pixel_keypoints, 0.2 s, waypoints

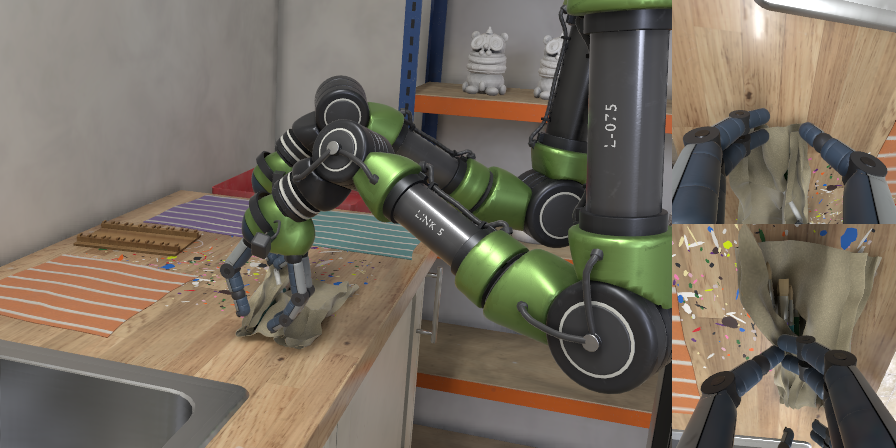R -84 46 1126, -10 95 28, 98 13 -12, 0, tips 0 -8 145, 12 2 146, -12 4 147. L -94 109 975, -22 92 31, -93 -29 22, 29, tips 0 24 145, 12 -22 147, -12 -22 147. Base. Camera 1330, 5 -96 -27

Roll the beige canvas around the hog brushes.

R449426500435545500448548500t500514493i500490495m500488494 L464483519433608517465623517t500500500i500501500m500500500 B500500500
